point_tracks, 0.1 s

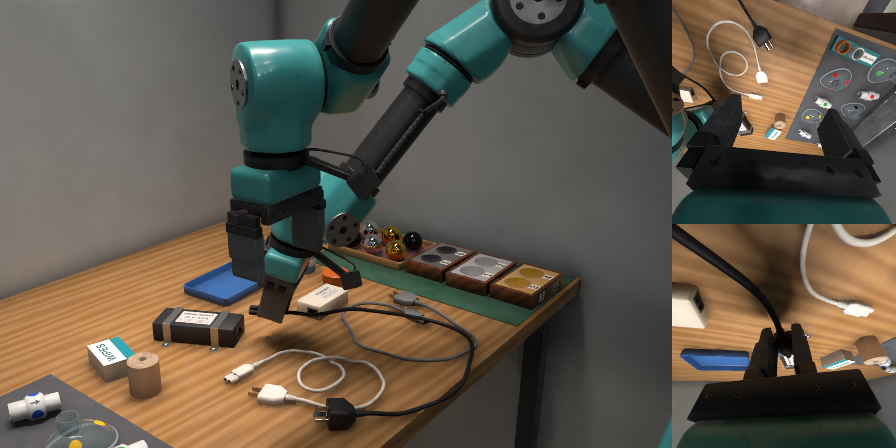R -92 125 1094, -28 89 37, -19 33 -93, 21. L -63 32 811, 0 94 34, -56 28 -78, 94. Camera 545, 0 -94 -34
0: (293.8, 235.9, 1.050)
1: (277.0, 300.7, 1.113)
2: (269.8, 312.4, 1.075)
10: (275.1, 145.9, 0.771)
11: (244.5, 268.3, 0.767)
12: (308.7, 236.5, 0.855)

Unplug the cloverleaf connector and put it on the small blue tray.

0: (292.1, 234.3, 1.053)
1: (274.0, 301.7, 1.108)
2: (270.0, 307.5, 1.089)
10: (275.1, 145.9, 0.771)
11: (244.4, 268.3, 0.767)
12: (308.6, 236.5, 0.855)
